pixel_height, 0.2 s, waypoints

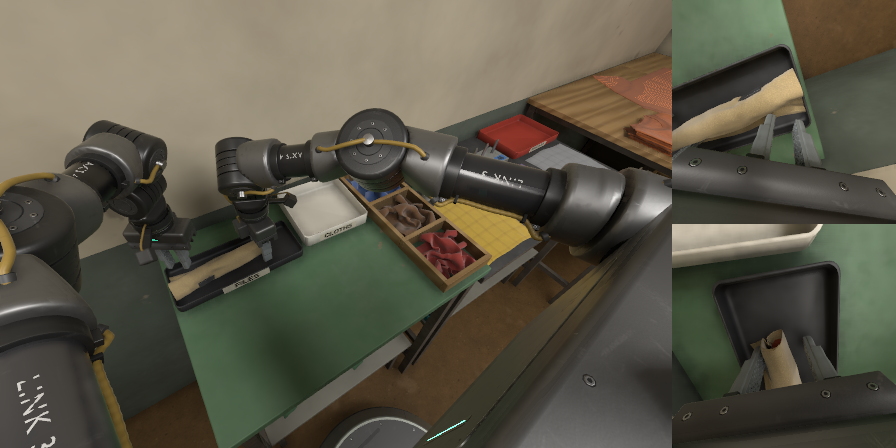R -156 595 457, 0 100 0, 60 0 -80, 50. L -319 556 382, 0 100 0, -100 0 -1, 24. Base. Camera 615, 3 74 67, 100 -5 0

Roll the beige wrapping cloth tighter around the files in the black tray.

R260247020 L177262056500483500497
